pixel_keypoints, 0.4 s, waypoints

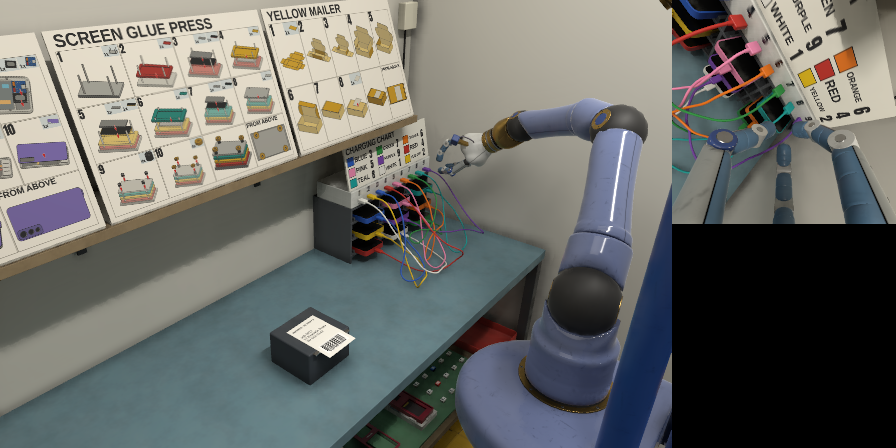R 297 -163 1520, -61 29 74, 34 -74 57, 23, tips 0 -20 147, 16 9 147, -17 10 147. Base. Camera 759, 0 -89 -45

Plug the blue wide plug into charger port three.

R650387449610433441617398462t500476500i522513500m478513500 B500500500
